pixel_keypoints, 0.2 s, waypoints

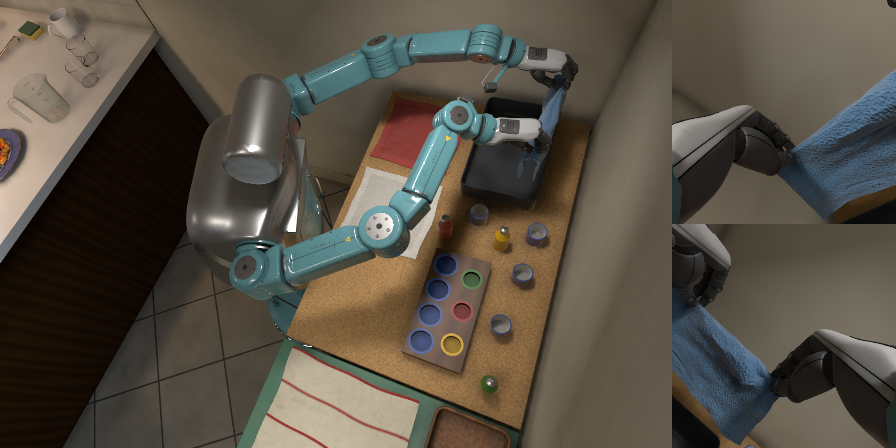R 452 -173 996, 65 35 68, 74 -7 -67, 0, tips 15 36 124, 22 52 126, 6 52 124. L 537 -334 1055, 65 34 68, -74 7 67, 0, tips 17 -44 123, 22 -59 126, 4 -56 125. Base. Camera 1984, -21 -43 -88

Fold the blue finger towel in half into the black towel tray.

R677346497693387496699385500t505536481i496471485m499490495 L704246498715292498724289498t503470483i497528487m500510495 B520506522
